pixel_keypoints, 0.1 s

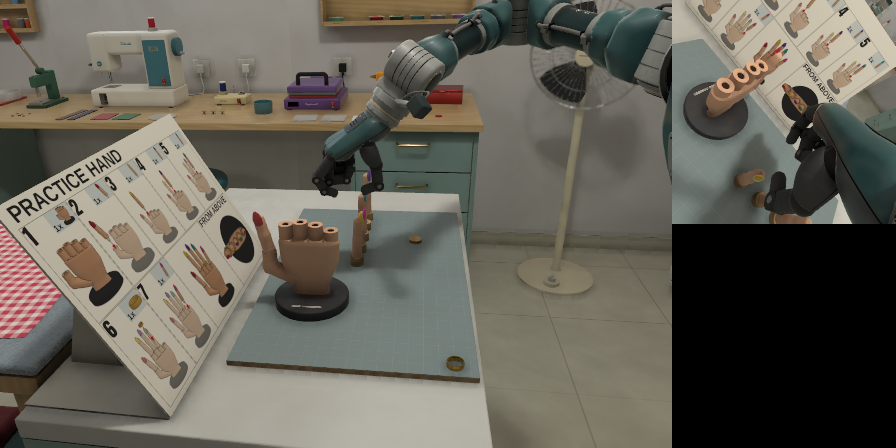R 22 -44 890, 2 88 47, -99 9 -11, 22, tips 17 21 107, 17 73 108, 6 43 74, -10 41 66, -22 39 60. Base. Camera 1290, -3 -91 -42

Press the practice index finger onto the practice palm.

R517366517531467517504472511t500500500m500500499r500500499l500500500
